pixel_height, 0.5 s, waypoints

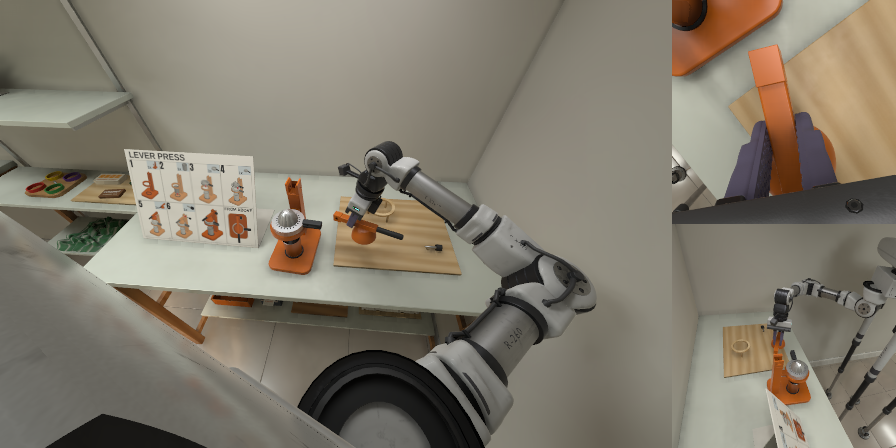R 50 479 459, -24 97 10, 47 2 88, 20. Camera 623, 0 73 68, 100 0 0

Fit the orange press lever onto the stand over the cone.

R331196228499569495481
